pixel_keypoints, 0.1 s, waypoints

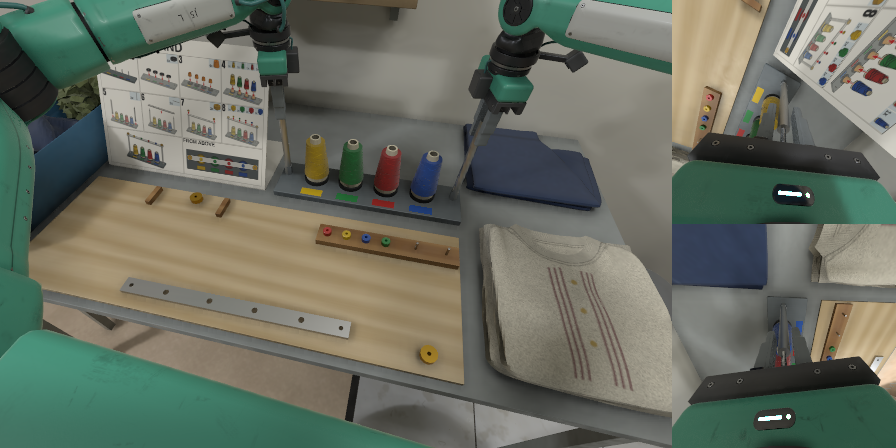R 269 -169 595, -2 64 76, 0 77 -64, 23. L -114 -235 646, -1 64 76, -10 -76 64, 23. Base. Head 15 50. Camera 538, 1 -64 -77

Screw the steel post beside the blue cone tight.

R669268498632357494652373505 L434233497437321492450333505 B500499500 E499500
